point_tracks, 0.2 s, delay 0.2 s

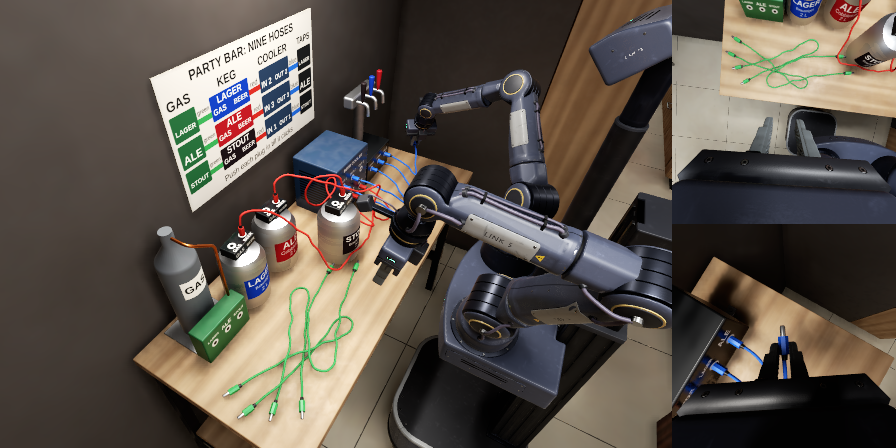R 318 -332 1605, -5 37 93, 100 -5 8, 14. L 93 92 776, -24 63 74, 46 -60 65, 31. Base. Camera 1759, 1 -73 -68
0: (421.3, 122.7, 1.494)
1: (409.7, 140.9, 1.604)
2: (417.9, 140.6, 1.607)
10: (405.1, 232.8, 0.687)
11: (387.5, 261.6, 0.793)
12: (377.4, 279.3, 0.760)
base: (0.000, 0.000, 0.000)

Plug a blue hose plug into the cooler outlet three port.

0: (416.2, 127.3, 1.421)
1: (402.8, 147.0, 1.526)
2: (407.4, 146.0, 1.532)
10: (405.2, 232.9, 0.687)
11: (387.5, 261.5, 0.793)
12: (377.4, 279.3, 0.760)
